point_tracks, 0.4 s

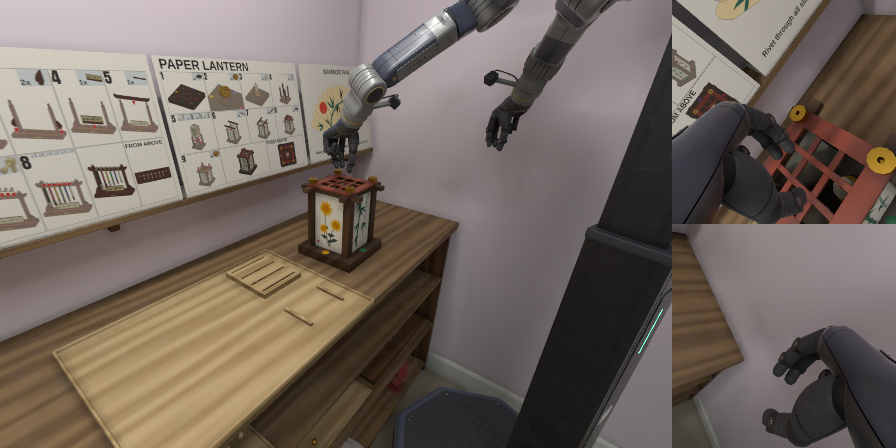R 453 -226 938, -3 91 42, 3 -42 91, 34, tips 15 23 125, 24 71 126, 6 71 125, -10 40 67, -21 39 60. L 22 -161 911, -3 91 41, 48 37 -80, 37, tips 15 -20 124, 23 -71 125, 6 -72 125, -10 -40 66, -21 -39 59. Base. Camera 498, 3 -91 -41
0: (505.5, 97.6, 0.888)
1: (499.2, 144.8, 0.914)
2: (491.5, 141.1, 0.963)
3: (0.015, 0.023, 0.125)
4: (0.024, 0.071, 0.126)
5: (0.006, 0.071, 0.125)
6: (-0.010, 0.040, 0.067)
7: (-0.021, 0.039, 0.060)
10: (344.8, 118.7, 0.862)
11: (348.4, 166.6, 0.889)
12: (338.1, 161.8, 0.934)
13: (0.015, -0.020, 0.124)
14: (0.023, -0.071, 0.125)
15: (0.006, -0.072, 0.125)
16: (-0.010, -0.040, 0.066)
17: (-0.021, -0.039, 0.059)
base: (0.000, 0.000, 0.000)

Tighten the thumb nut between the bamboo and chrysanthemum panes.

0: (505.5, 97.6, 0.888)
1: (499.3, 144.8, 0.914)
2: (491.5, 141.0, 0.963)
6: (-0.010, 0.041, 0.066)
10: (345.0, 118.4, 0.862)
11: (348.1, 166.2, 0.891)
12: (338.7, 161.8, 0.932)
13: (0.015, -0.022, 0.124)
14: (0.024, -0.071, 0.125)
15: (0.006, -0.071, 0.125)
base: (0.000, 0.000, -0.001)
